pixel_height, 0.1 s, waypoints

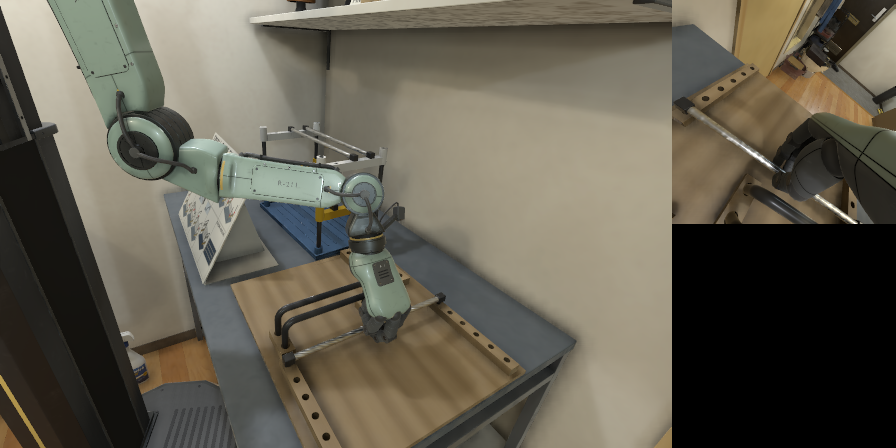R 99 473 493, -13 97 22, 47 26 -84, 7, tips 19 43 149, 31 68 150, 9 69 150, -13 49 74. Base. Camera 524, 2 46 89, 100 -5 0

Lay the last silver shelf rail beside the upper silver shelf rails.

R374320054500499500493t502519494i498491497m499492496r500500498 B500500500
